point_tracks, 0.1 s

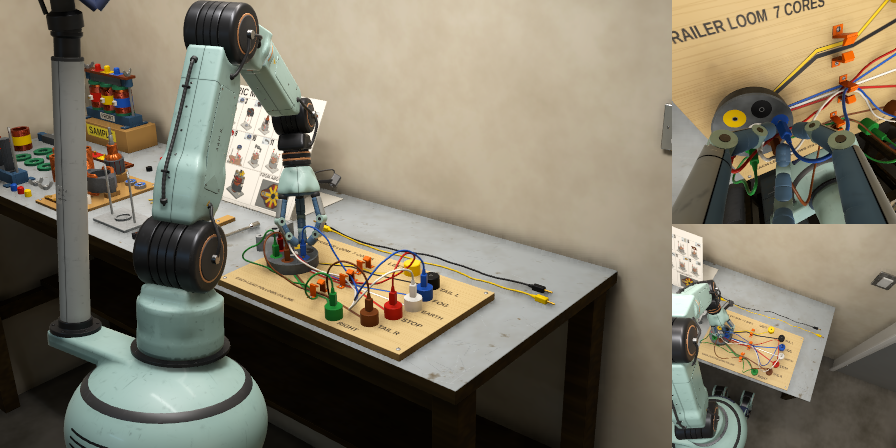R -69 31 1784, 7 100 5, 3 5 -100, 21, tips 0 -19 147, 16 10 147, -15 8 146. Base. Camera 782, -5 -92 -38
0: (297.1, 179.7, 1.777)
1: (301.5, 237.3, 1.804)
2: (301.3, 238.6, 1.763)
3: (0.000, -0.019, 0.147)
4: (0.016, 0.010, 0.147)
5: (-0.015, 0.008, 0.146)
base: (0.000, 0.000, 0.000)

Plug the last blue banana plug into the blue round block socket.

0: (296.8, 177.4, 1.754)
1: (301.0, 233.0, 1.799)
2: (301.1, 237.6, 1.755)
4: (0.017, 0.010, 0.147)
5: (-0.019, 0.013, 0.147)
